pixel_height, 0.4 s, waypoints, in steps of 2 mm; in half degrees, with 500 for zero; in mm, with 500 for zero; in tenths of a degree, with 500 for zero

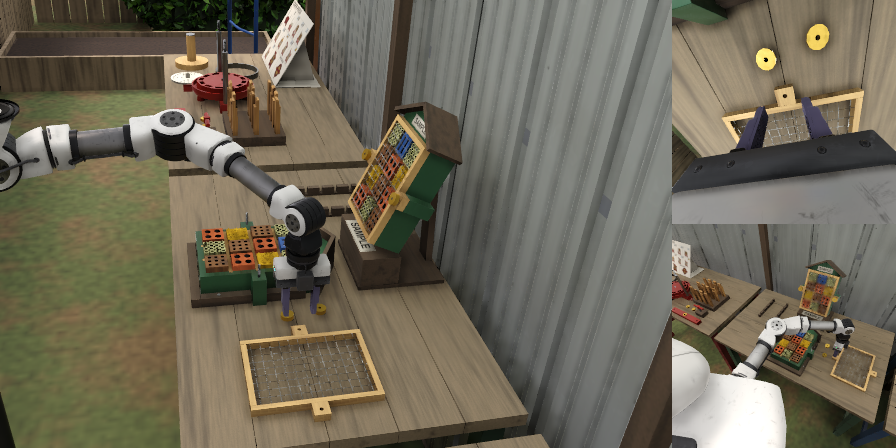R -24 895 1167, -1 100 0, 97 1 24, 48. Base. Camera 1730, 3 51 86, 100 -6 0

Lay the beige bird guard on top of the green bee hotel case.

R299331387500501499500 B500500500
